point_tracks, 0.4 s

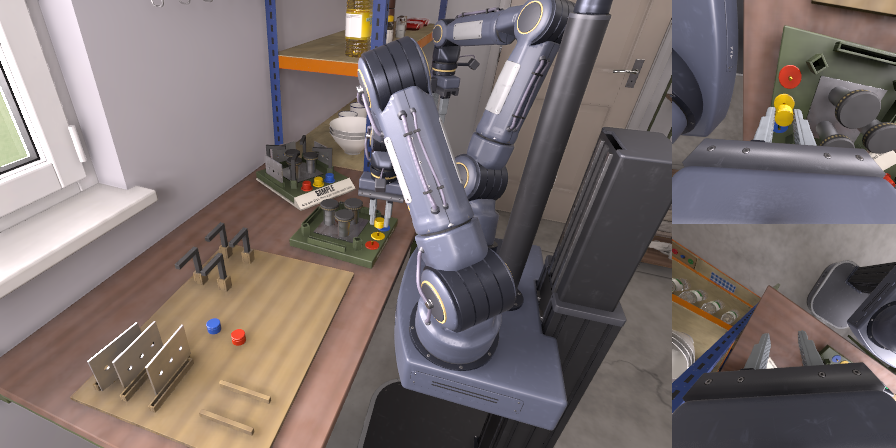R 295 -315 1178, -2 84 54, 29 52 -80, 40. L 112 -9 1028, -2 84 54, -95 -18 24, 25. Base. Camera 1482, 2 -84 -54
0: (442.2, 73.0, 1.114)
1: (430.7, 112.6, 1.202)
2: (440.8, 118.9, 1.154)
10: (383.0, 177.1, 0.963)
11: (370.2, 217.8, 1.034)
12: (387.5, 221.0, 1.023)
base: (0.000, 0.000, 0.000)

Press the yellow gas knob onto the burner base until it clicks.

0: (442.3, 73.0, 1.114)
1: (430.8, 112.6, 1.202)
2: (440.9, 118.9, 1.154)
10: (382.6, 180.6, 0.968)
11: (374.6, 221.8, 1.036)
12: (382.2, 223.2, 1.031)
